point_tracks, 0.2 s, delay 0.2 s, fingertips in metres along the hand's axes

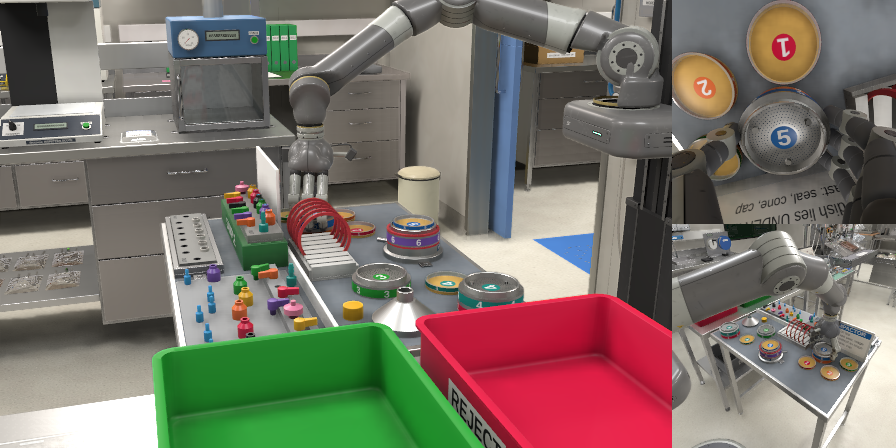R -54 -24 1715, 1 95 30, -10 30 -95, 101, tips 0 -63 176, 30 55 178, 0 61 178, -30 54 178. Base. Camera 539, -1 -95 -30
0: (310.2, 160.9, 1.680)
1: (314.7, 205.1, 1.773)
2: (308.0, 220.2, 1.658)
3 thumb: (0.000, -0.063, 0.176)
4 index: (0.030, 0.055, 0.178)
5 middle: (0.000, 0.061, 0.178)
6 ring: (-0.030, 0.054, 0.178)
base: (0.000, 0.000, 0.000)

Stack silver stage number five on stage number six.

0: (310.1, 155.2, 1.675)
1: (314.2, 200.5, 1.762)
2: (308.3, 213.6, 1.660)
3 thumb: (0.000, -0.048, 0.176)
4 index: (0.030, 0.047, 0.178)
5 middle: (0.000, 0.047, 0.178)
6 ring: (-0.030, 0.045, 0.178)
